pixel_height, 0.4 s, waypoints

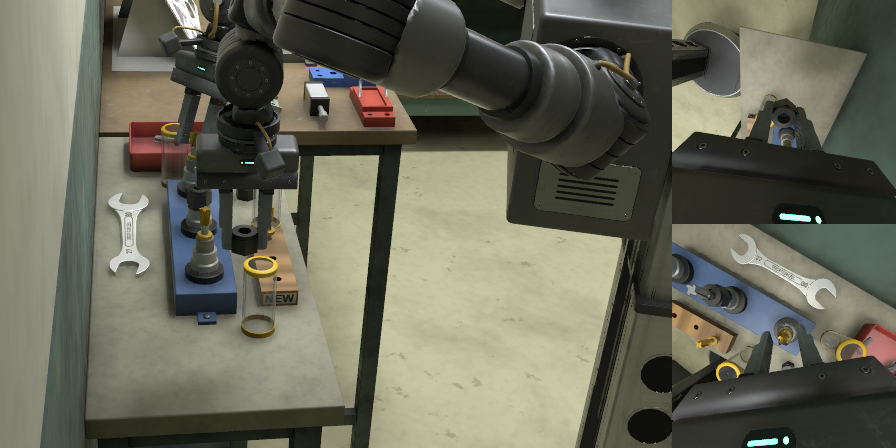R -164 663 1448, -22 94 -27, -78 0 63, 34. L -63 609 1070, 0 100 0, -99 0 -12, 29. Base. Camera 786, 3 48 88, 100 -7 0

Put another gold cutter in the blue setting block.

R194107173500499500500 L244236178500500500471 B500500500
